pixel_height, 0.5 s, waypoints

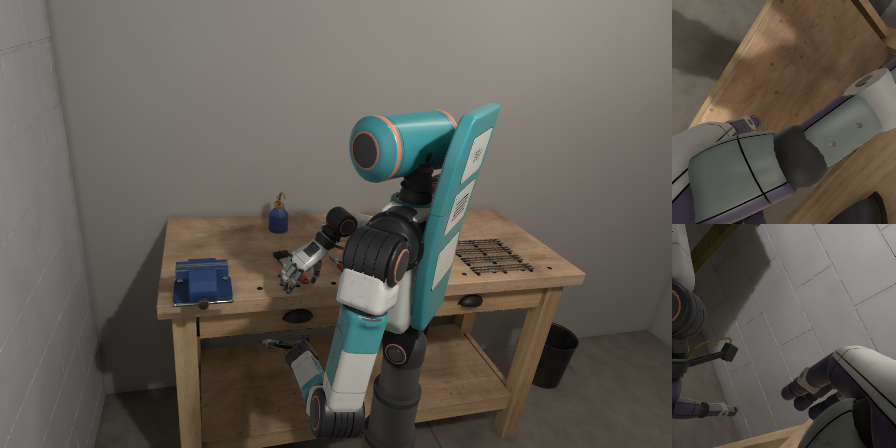R -42 736 1183, -19 97 15, -72 -4 -69, 81, tips 15 -1 122, 21 95 121, 5 96 122, -12 96 120, -28 95 102. L -35 937 1207, 0 -11 99, 0 -99 -11, 53, tips 122 -17 43, 27 -141 92, 6 -29 87, -9 -27 86, -38 -120 81. Camera 967, 3 41 91, 100 -8 0

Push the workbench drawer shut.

done
